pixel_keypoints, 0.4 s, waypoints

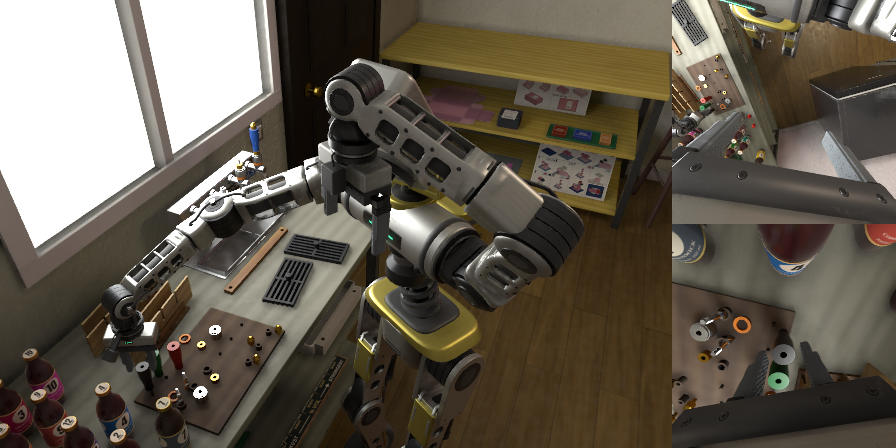R -463 336 1290, 1 81 59, -100 5 -5, 44. L 26 2 809, 1 81 59, 57 48 -67, 110. Base. Camera 1124, -1 -81 -59

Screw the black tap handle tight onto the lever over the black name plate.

R296665508322714508294717508 B500500500
